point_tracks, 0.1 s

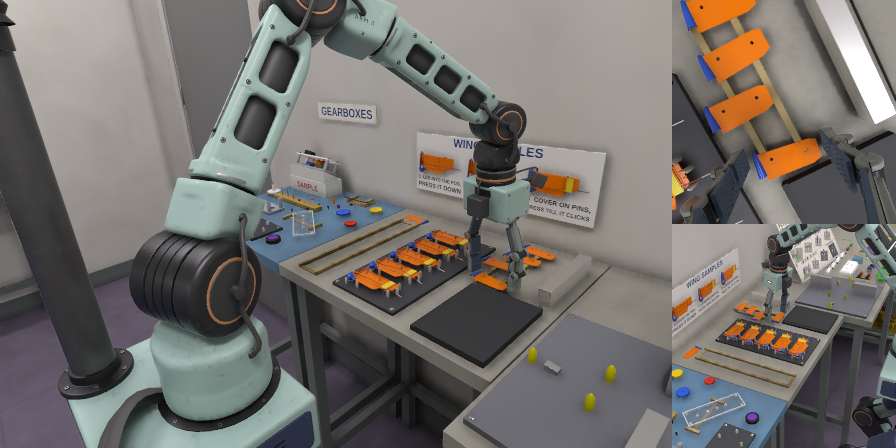R 295 89 791, 14 90 42, 48 31 -82, 82. Base. Camera 423, -7 -92 -38
0: (493.8, 212.1, 0.741)
1: (472.3, 260.0, 0.833)
2: (514.9, 281.9, 0.749)
base: (0.000, 0.000, 0.000)

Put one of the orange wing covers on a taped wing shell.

0: (494.0, 212.0, 0.741)
1: (474.3, 260.9, 0.828)
2: (511.8, 280.4, 0.755)
